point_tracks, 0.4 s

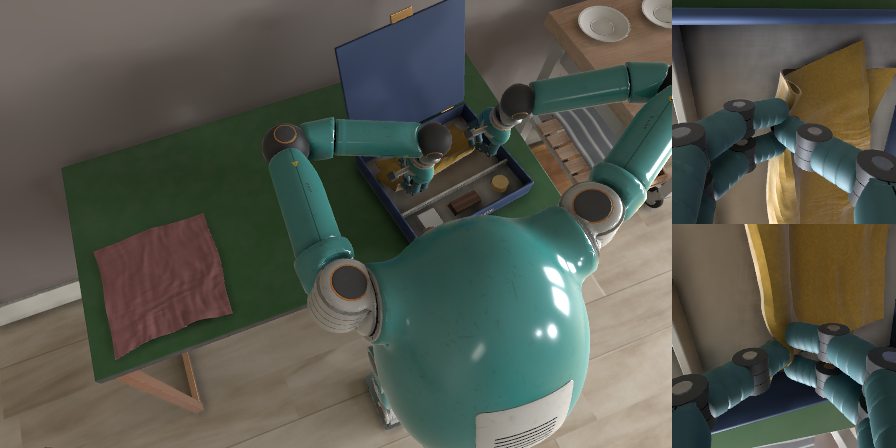R 361 -204 1303, -10 23 97, -43 -89 17, 0, tips 0 -5 142, 12 8 144, -12 7 144. L 176 -106 1260, -9 26 96, -44 -88 20, 0, tips 0 3 142, 12 -6 143, -12 -5 144. Base. Camera 1151, -2 -44 -90
0: (495.6, 123.4, 1.187)
1: (478.5, 146.5, 1.301)
2: (474.8, 139.7, 1.305)
3: (0.000, -0.005, 0.142)
4: (0.012, 0.008, 0.144)
5: (-0.012, 0.007, 0.144)
10: (418.8, 161.3, 1.145)
11: (404.6, 176.3, 1.262)
12: (408.4, 183.3, 1.258)
13: (0.000, 0.003, 0.142)
14: (0.012, -0.006, 0.143)
15: (-0.012, -0.005, 0.144)
base: (0.000, 0.000, 0.000)

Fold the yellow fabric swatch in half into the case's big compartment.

0: (498.7, 131.6, 1.191)
1: (481.2, 153.6, 1.305)
2: (477.5, 146.9, 1.309)
3: (0.000, 0.017, 0.128)
4: (0.012, -0.009, 0.135)
5: (-0.012, -0.008, 0.136)
10: (422.4, 169.2, 1.148)
11: (407.8, 183.3, 1.265)
12: (411.6, 190.3, 1.262)
13: (0.000, -0.019, 0.127)
14: (0.012, 0.011, 0.135)
15: (-0.012, 0.011, 0.135)
